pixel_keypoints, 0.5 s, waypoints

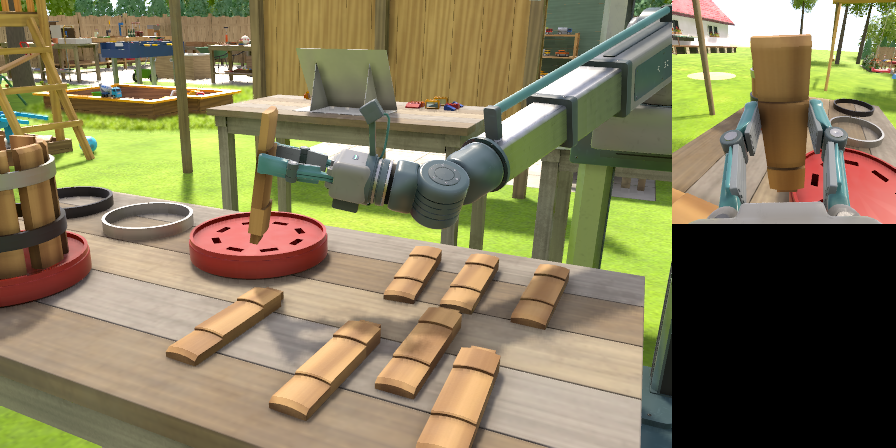R -84 -89 826, -97 -22 9, 17 -40 90, 43. Base. Camera 372, 0 -95 -32

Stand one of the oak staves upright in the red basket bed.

R506430461422400527446390508
